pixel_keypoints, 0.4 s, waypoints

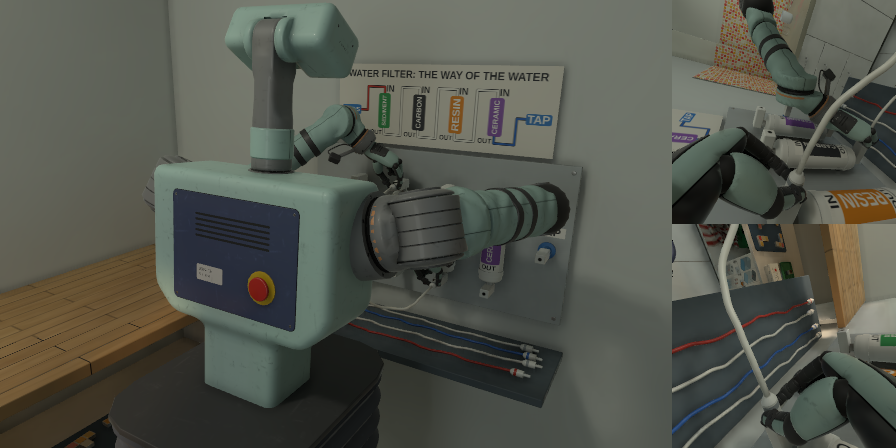R 240 143 1333, 43 75 51, -83 11 54, 3, tips 16 29 104, 14 50 105, 5 38 52. L 142 -95 1327, 29 75 60, -86 -7 51, 2, tips 15 -29 104, 14 -51 105, 6 -38 52. Camera 1433, 1 -96 -28

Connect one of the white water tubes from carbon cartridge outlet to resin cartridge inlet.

R586532500601585506596585503t502532483i506469482m500499501 L545380501553440499560441502t502467482i506532481m500500500
